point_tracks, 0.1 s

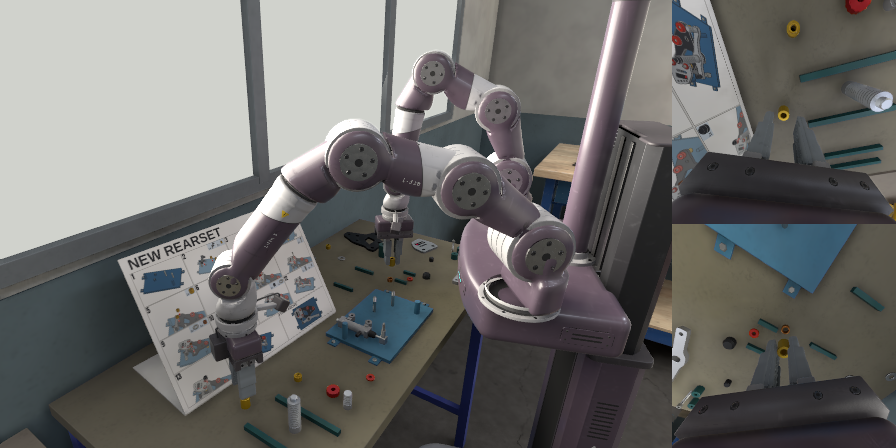R 154 96 1192, 0 91 40, -99 4 -9, 17. L -166 286 777, -1 92 39, 51 34 -79, 30. Base. Camera 623, 0 -92 -39
0: (393.3, 217.6, 1.143)
1: (397.5, 257.5, 1.194)
2: (384.5, 258.1, 1.190)
10: (236.8, 327.2, 0.730)
11: (247.3, 391.3, 0.758)
12: (237.8, 373.8, 0.797)
base: (0.000, 0.000, 0.000)

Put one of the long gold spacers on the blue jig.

0: (387.8, 222.4, 1.084)
1: (389.5, 264.5, 1.133)
2: (381.8, 264.9, 1.131)
10: (236.7, 327.1, 0.730)
11: (247.3, 391.3, 0.758)
12: (237.7, 373.8, 0.797)
